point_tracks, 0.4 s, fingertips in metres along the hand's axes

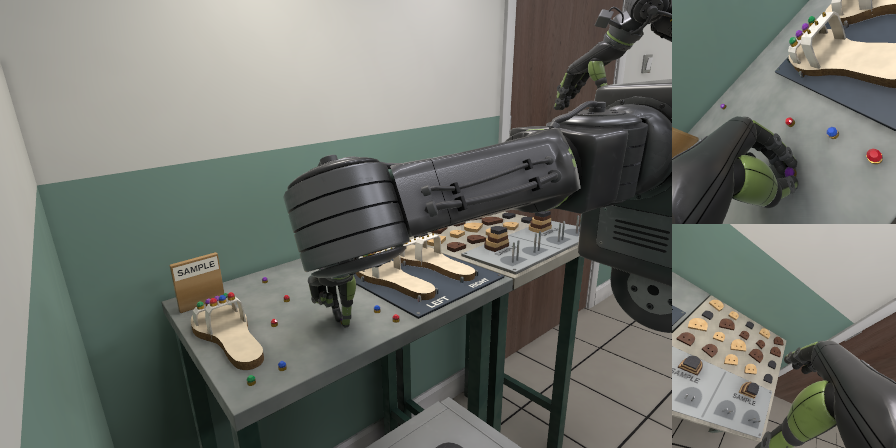R 574 -278 977, 7 95 30, -44 -25 86, 96, tips 15 -12 123, 21 106 124, 4 106 125, -13 107 122, -28 104 102. L 15 178 807, 11 95 30, 28 26 -92, 6, tips 15 -35 125, 24 -56 125, 7 -56 125, -10 -40 65, -21 -39 59. Camera 424, -7 -95 -30
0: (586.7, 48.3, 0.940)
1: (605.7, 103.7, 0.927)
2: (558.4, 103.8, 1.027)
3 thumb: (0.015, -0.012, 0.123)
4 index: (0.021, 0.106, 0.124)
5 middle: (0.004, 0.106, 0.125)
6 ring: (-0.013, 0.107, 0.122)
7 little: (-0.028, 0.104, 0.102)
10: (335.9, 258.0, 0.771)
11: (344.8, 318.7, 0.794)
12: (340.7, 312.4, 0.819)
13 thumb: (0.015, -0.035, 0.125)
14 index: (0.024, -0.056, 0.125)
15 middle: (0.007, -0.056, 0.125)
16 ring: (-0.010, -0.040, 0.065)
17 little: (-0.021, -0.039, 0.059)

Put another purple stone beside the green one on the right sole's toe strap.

0: (586.0, 48.4, 0.941)
1: (605.0, 103.7, 0.927)
2: (557.8, 103.8, 1.027)
10: (335.9, 242.3, 0.765)
11: (344.4, 303.2, 0.792)
12: (341.2, 298.7, 0.810)
13 thumb: (0.015, -0.043, 0.123)
14 index: (0.023, -0.053, 0.125)
15 middle: (0.007, -0.054, 0.124)
16 ring: (-0.010, -0.040, 0.061)
17 little: (-0.021, -0.040, 0.055)
